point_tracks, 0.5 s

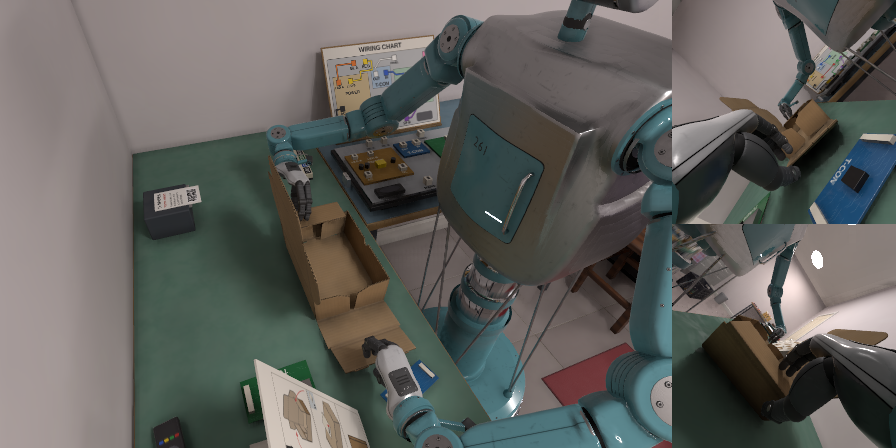R -92 -24 1003, 3 100 9, 40 7 -91, 52, tips 15 13 125, 21 80 125, 4 80 125. L 74 256 731, -30 21 93, 25 96 -13, 20, tips 15 -29 124, 21 -64 125, 4 -64 125. Base. Camera 728, 1 -74 -67
0: (297.2, 165.8, 0.992)
1: (294.6, 212.8, 1.036)
2: (303.6, 214.1, 0.970)
3: (0.015, 0.013, 0.125)
4: (0.021, 0.080, 0.125)
5: (0.004, 0.080, 0.125)
10: (405.0, 370.5, 0.619)
11: (377.7, 372.2, 0.728)
12: (372.1, 350.4, 0.733)
13: (0.015, -0.029, 0.124)
14: (0.021, -0.064, 0.125)
15: (0.004, -0.064, 0.125)
base: (0.000, 0.000, 0.000)

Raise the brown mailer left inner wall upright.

0: (297.4, 167.8, 0.996)
1: (295.4, 214.4, 1.035)
2: (302.6, 216.1, 0.983)
4: (0.021, 0.064, 0.123)
5: (0.004, 0.080, 0.126)
10: (397.1, 362.5, 0.643)
11: (372.0, 365.4, 0.752)
12: (366.5, 344.2, 0.758)
